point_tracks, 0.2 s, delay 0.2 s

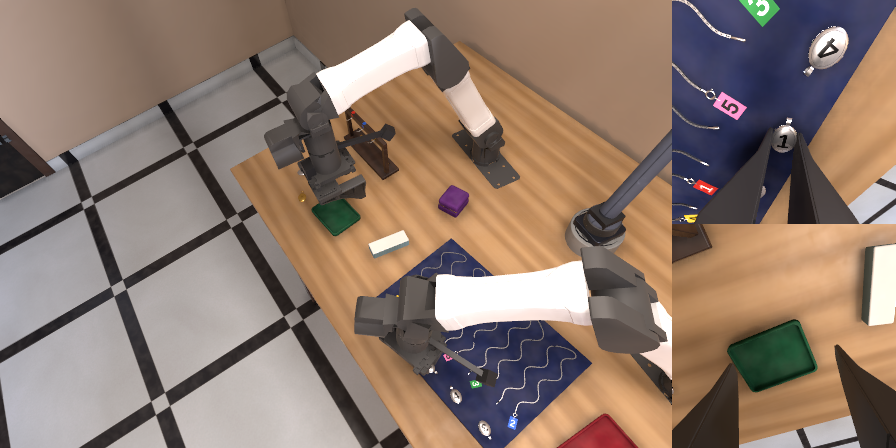R 40 -90 973, 20 55 81, 41 71 -58, 75. L 173 262 836, 10 50 86, -67 67 -31, 18. Camera 1682, -15 -54 -83
0: (343.4, 142.6, 0.876)
1: (344.1, 167.3, 1.001)
2: (363.2, 196.1, 0.946)
10: (434.6, 348.2, 0.732)
11: (422.2, 372.8, 0.830)
12: (434.6, 356.9, 0.842)

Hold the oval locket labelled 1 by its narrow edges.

10: (438.5, 346.1, 0.716)
11: (420.9, 369.9, 0.815)
12: (434.0, 355.0, 0.827)
